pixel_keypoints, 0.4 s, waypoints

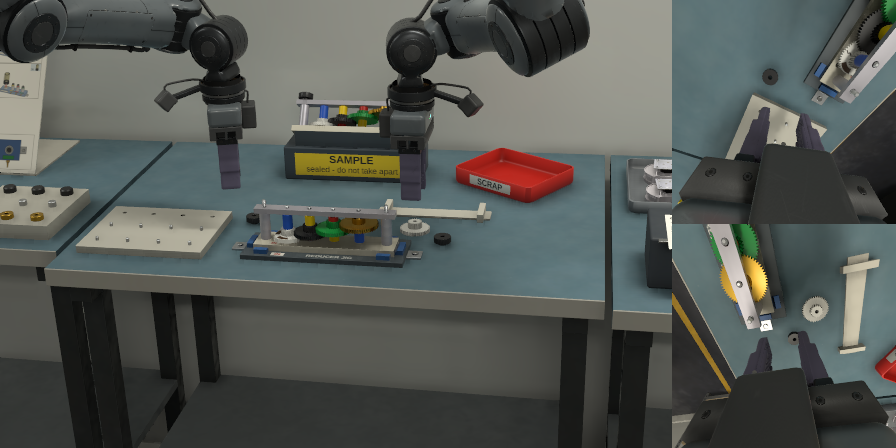R 113 -55 1639, 4 92 39, 22 -39 89, 36. L -162 -75 1722, 5 92 40, 8 39 -92, 36. Base. Camera 693, -4 -92 -39

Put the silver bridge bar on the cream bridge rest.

R500335499499463499507442499 L381311494382433494394414493 B500500500
